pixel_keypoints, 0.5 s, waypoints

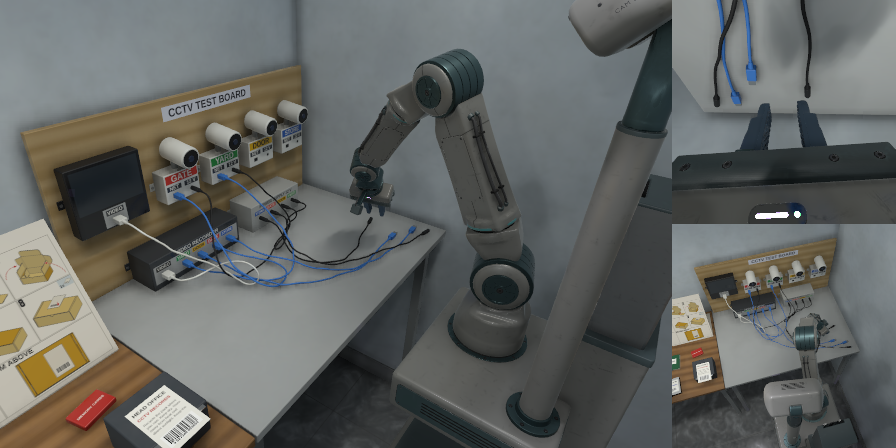R 114 -40 1294, 18 48 86, -92 -22 31, 28. Base. Camera 717, 3 -86 -51

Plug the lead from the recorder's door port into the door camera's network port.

R548462519562499512548491517 B500500500
